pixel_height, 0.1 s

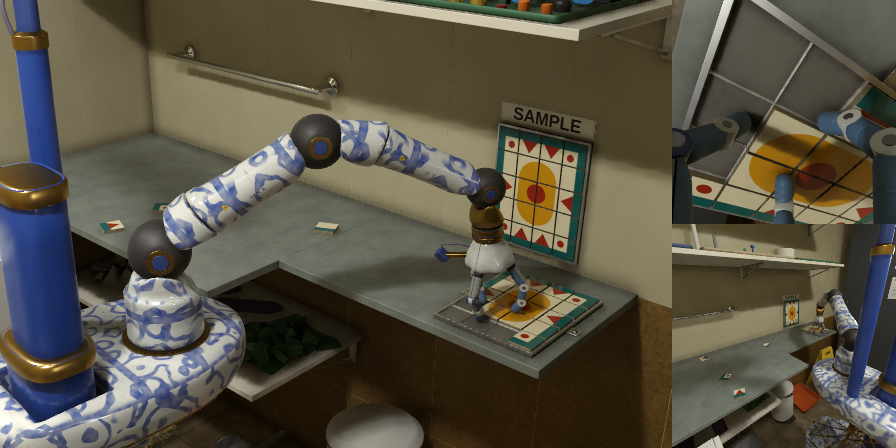R 308 813 1504, 13 99 2, 66 -10 74, 67, tips 0 -40 146, 35 20 147, -38 22 147. Base. Camera 838, 0 39 92, 100 -1 0

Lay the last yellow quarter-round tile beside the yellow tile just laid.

R491305026500500500502t500498500i500500500m499500500 B500500500
